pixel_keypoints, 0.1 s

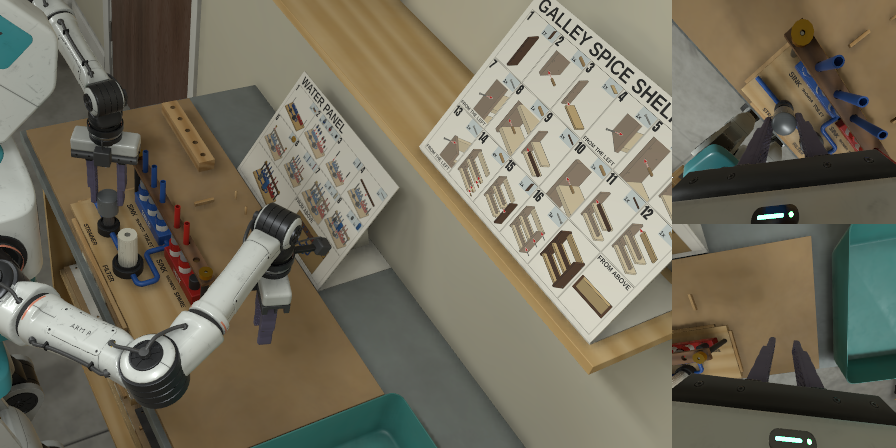R -131 186 1582, -15 71 69, 21 70 -68, 32. L -479 -57 1863, -15 70 69, 99 12 9, 43. Base. Camera 1452, 15 -70 -69

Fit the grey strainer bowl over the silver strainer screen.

R433588500 L271405508286471507261465508 B500500500
